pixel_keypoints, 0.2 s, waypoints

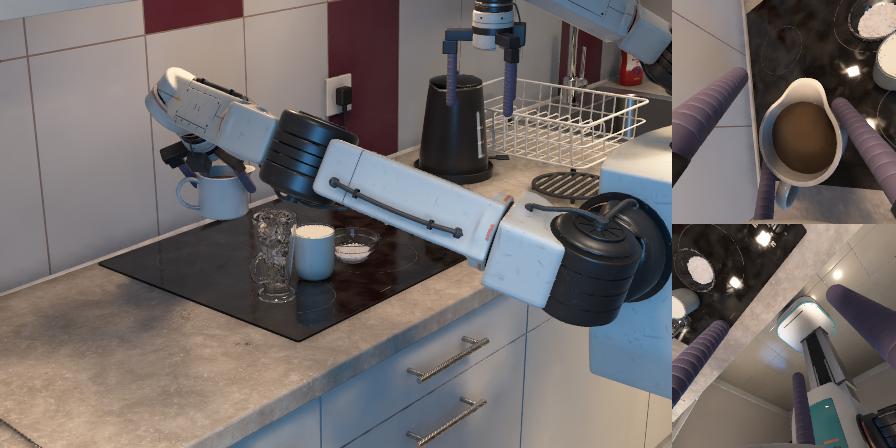R 264 -210 1889, 1 94 34, 66 -26 71, 116. L -190 -94 1927, 22 40 89, 73 54 -42, 101. Camera 1655, -1 -94 -34

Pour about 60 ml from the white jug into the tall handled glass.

R654212500629327500673306500 L356373476403448476362398477
